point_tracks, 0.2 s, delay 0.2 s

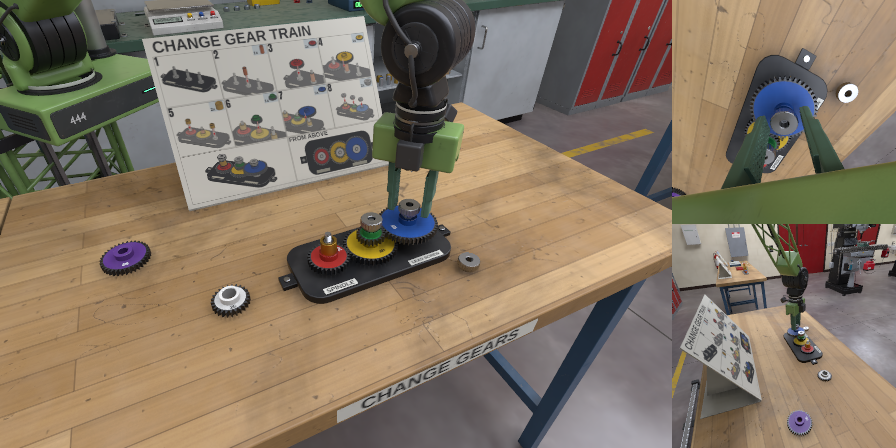R 111 -22 612, 2 79 61, 91 24 -33, 40. Base. Camera 1279, -2 -79 -61
0: (416.3, 136.1, 0.538)
1: (389.0, 204.4, 0.622)
2: (427.3, 213.4, 0.602)
base: (0.000, 0.000, 0.000)

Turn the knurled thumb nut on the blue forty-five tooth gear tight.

0: (416.3, 136.9, 0.539)
1: (389.1, 212.3, 0.607)
2: (426.2, 206.5, 0.617)
